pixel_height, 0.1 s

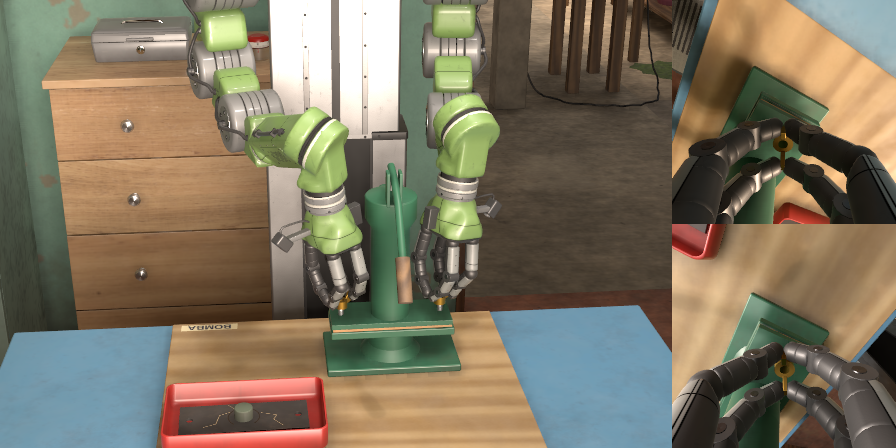R -2 744 1426, 12 99 8, -55 0 84, 0, tips 19 -7 146, 18 8 146, -18 8 146, -18 -7 147. L 149 743 1438, -12 99 -7, 54 1 -84, 0, tips 18 6 146, 18 -8 146, -18 -8 146, -18 7 146. Base. Camera 864, 0 40 91, 100 1 0

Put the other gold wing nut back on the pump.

R339296115t500510495i500484492m500484492r500516492 L439291115500500500501t500489495i500516493m500515493r500485492 B500500500
